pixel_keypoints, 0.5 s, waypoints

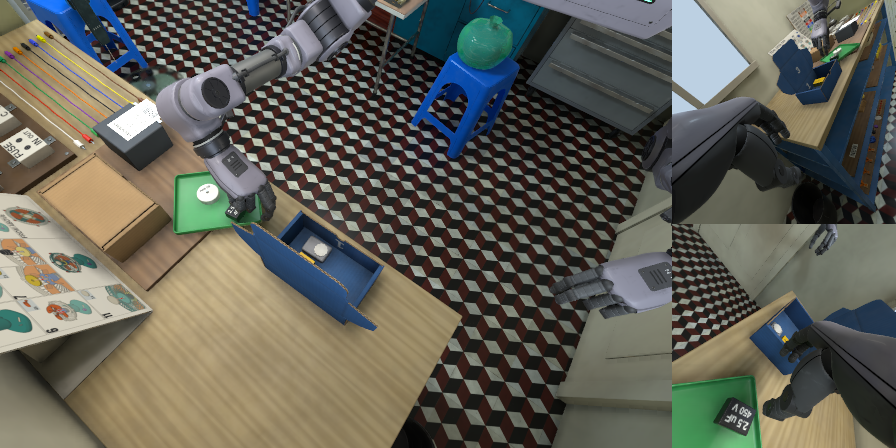R -181 -43 683, -15 60 79, 88 45 -17, 69, tips 15 5 125, 24 89 125, 5 88 126, -11 40 66, -27 37 59. L 411 116 565, -31 48 82, 92 -6 38, 45, tips 15 -17 124, 23 -77 125, 5 -77 125, -11 -40 66, -27 -38 59. Base. Camera 1506, 6 -45 -89

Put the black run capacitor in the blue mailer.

R387391522379444517411466522t500499500i500501500m500499500r500500499l500500500 L808560500746594501720603498t500500500i500499500m500499500r500499499l500500500
